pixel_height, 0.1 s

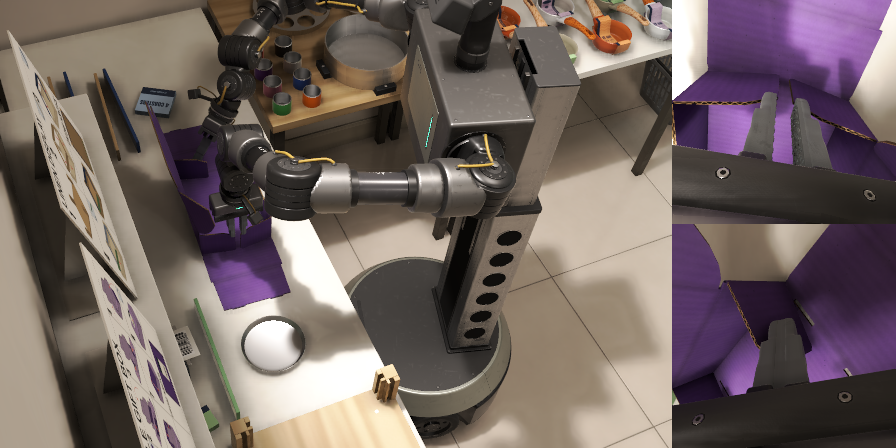R -243 1613 1438, -45 77 -45, 12 55 83, 0. L -130 1597 1209, 0 100 -1, -94 -1 -35, 15. Base. Camera 1675, 5 79 61, 100 -6 0

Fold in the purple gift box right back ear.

R195169057525474522501 L236232065501500500503 B500500500
